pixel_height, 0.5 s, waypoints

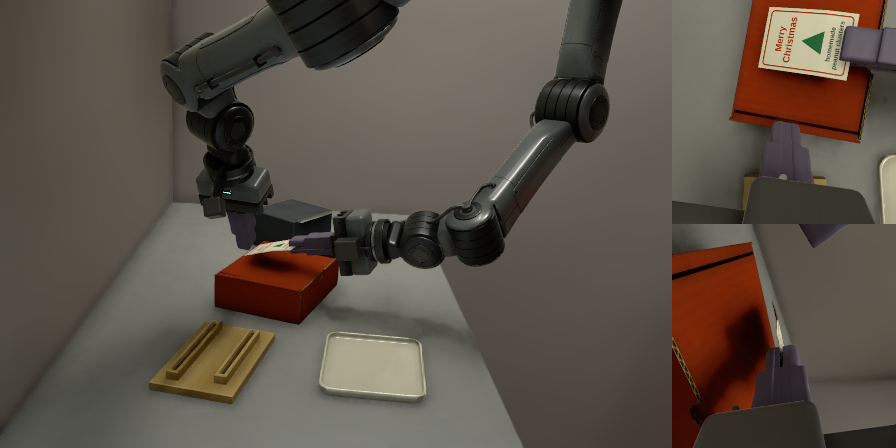R -36 377 1065, -92 21 32, -20 -98 6, 0. L -114 346 994, 13 91 40, 95 0 -32, 0. Base. Camera 475, 2 30 95, 100 -6 0

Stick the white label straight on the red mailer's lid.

R300254079500500500499 L264245085500501500500 B500500500
